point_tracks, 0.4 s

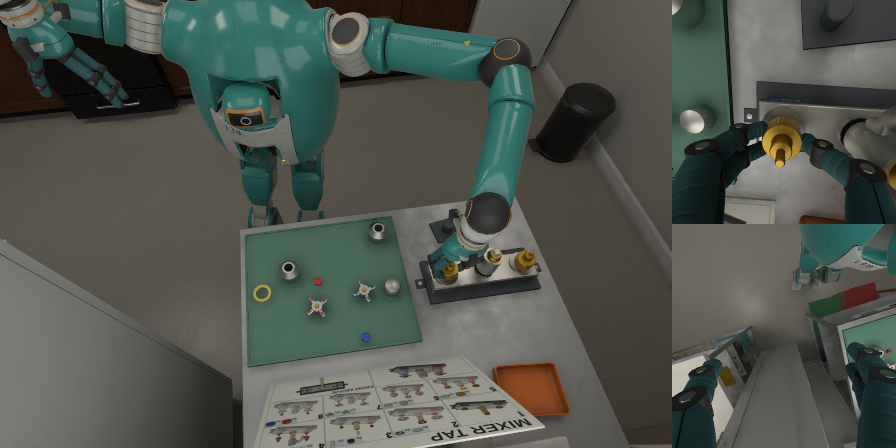R -478 -245 715, 1 50 86, 99 10 -8, 126, tips 0 -75 146, 12 74 147, -12 74 147. L 259 101 863, -2 50 86, 99 -12 9, 30, tips 0 24 144, 12 -24 146, -12 -23 146. Base. Camera 877, -1 -50 -86
0: (36.0, 32.7, 0.611)
1: (43.9, 89.4, 0.721)
2: (117.1, 95.4, 0.710)
3: (0.000, -0.075, 0.146)
4: (0.012, 0.074, 0.147)
5: (-0.012, 0.074, 0.147)
10: (466.1, 243.2, 0.759)
11: (460.0, 266.0, 0.865)
12: (438.7, 268.9, 0.861)
13: (0.000, 0.024, 0.144)
14: (0.012, -0.024, 0.146)
15: (-0.012, -0.023, 0.146)
base: (0.000, 0.000, 0.000)

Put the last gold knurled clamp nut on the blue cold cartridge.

0: (35.8, 32.4, 0.611)
1: (43.7, 89.2, 0.721)
2: (117.0, 95.3, 0.710)
10: (464.7, 244.4, 0.758)
11: (455.5, 272.6, 0.857)
12: (442.5, 262.6, 0.869)
13: (0.000, -0.004, 0.132)
14: (0.012, 0.001, 0.136)
15: (-0.012, 0.000, 0.137)
